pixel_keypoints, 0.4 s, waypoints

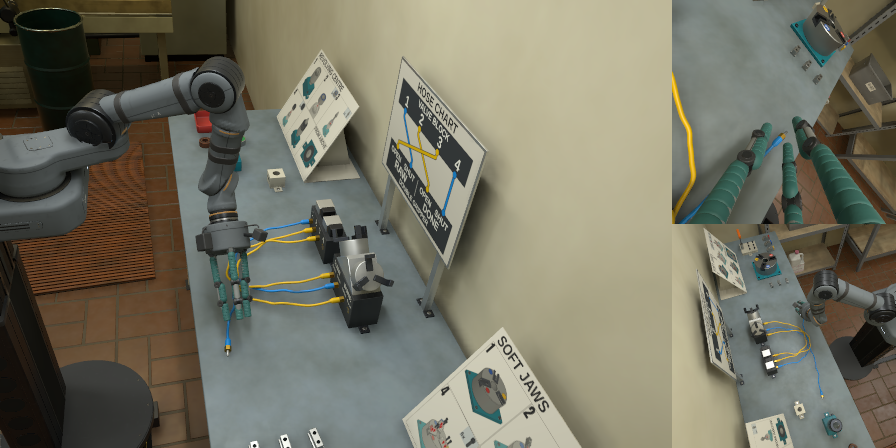R -217 196 1212, 16 98 -9, 29 -13 -95, 38. Base. Camera 1025, 11 -77 -63

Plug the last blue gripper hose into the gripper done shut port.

R396568526396647514395646514
